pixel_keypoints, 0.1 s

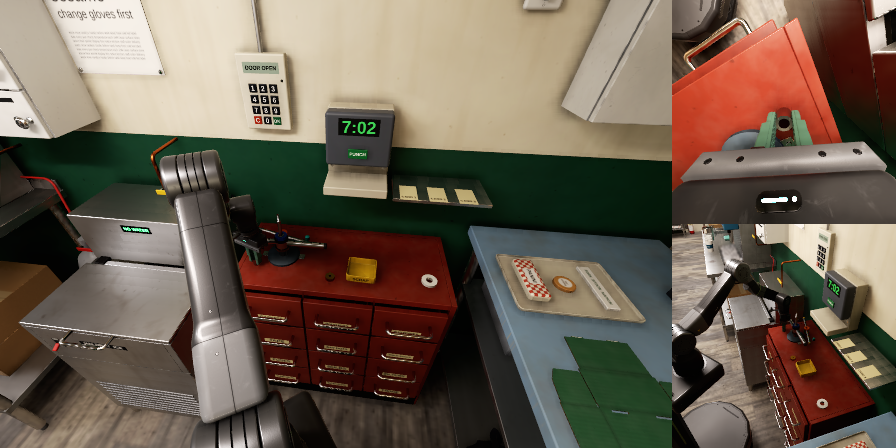R -291 127 1027, 0 79 62, -87 -30 38, 21. Base. Camera 756, 0 -79 -62

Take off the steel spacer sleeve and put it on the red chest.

R413513500425555496413546504 B500500500
